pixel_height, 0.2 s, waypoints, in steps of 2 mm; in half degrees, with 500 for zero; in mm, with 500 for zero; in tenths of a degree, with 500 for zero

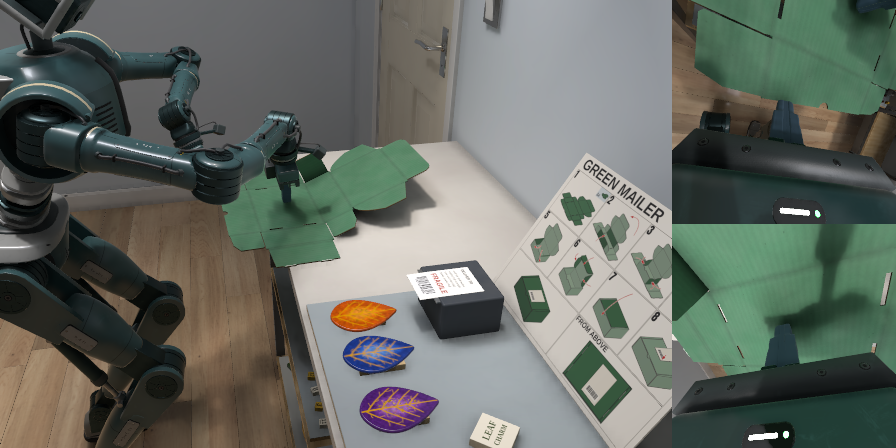R -123 673 1335, 0 96 27, 28 26 -92, 0. L -302 679 1372, 42 88 -24, 25 -36 -90, 0. Base. Camera 1479, 0 49 87, 100 0 0

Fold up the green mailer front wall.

R286203393500500500500 L224218364501490477500 B500500500
